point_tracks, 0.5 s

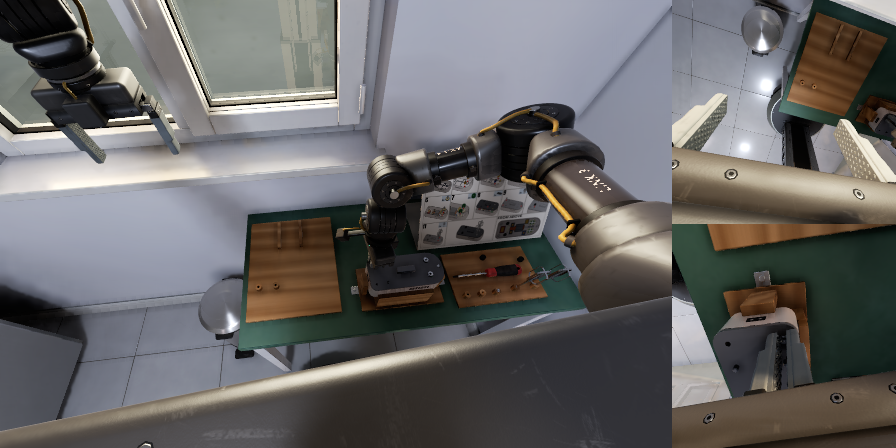R 99 98 735, 0 55 83, -22 -81 54, 7. L -334 -124 464, 0 55 84, 98 -15 10, 110. Base. Camera 801, 0 -55 -84
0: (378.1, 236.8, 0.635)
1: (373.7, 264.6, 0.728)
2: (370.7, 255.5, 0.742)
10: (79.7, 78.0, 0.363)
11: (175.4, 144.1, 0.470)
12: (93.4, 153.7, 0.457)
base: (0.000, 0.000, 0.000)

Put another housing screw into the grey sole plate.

0: (378.0, 237.0, 0.635)
1: (369.0, 262.0, 0.732)
2: (375.0, 258.0, 0.738)
10: (79.8, 78.1, 0.363)
11: (175.5, 144.1, 0.470)
12: (93.5, 153.7, 0.457)
